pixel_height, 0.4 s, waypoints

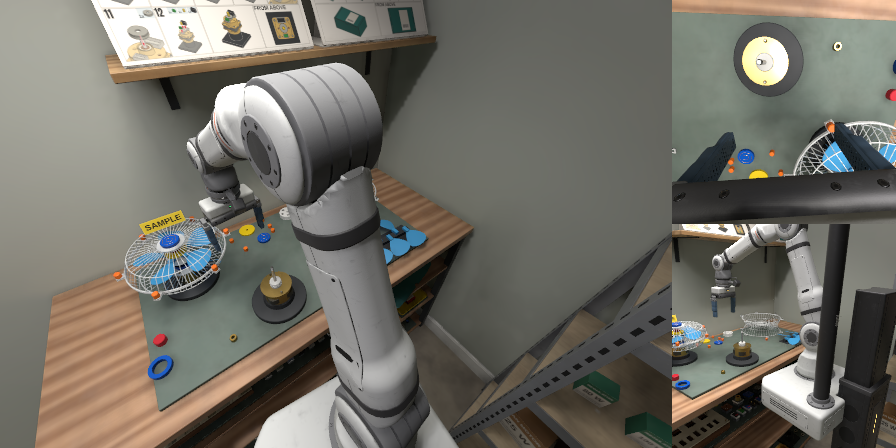R -247 458 469, 0 100 0, -73 0 -68, 110. Base. Camera 707, 0 67 74, 100 0 0

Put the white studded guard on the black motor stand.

R244249215500443500448 B499500500
